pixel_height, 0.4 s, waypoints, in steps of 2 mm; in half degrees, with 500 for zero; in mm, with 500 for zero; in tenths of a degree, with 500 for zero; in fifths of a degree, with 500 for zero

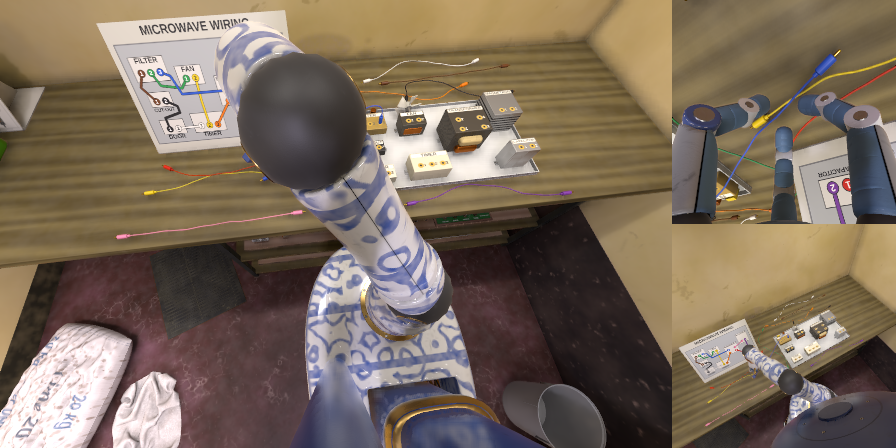R -138 535 421, 5 100 0, -64 3 77, 30, tips 0 -23 146, 20 12 146, -20 12 146. Base. Head -7 66. Camera 1455, 0 91 41, 100 0 0

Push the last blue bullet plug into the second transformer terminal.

R270170449500507500501t500499501i501500501m500500500 B500500500
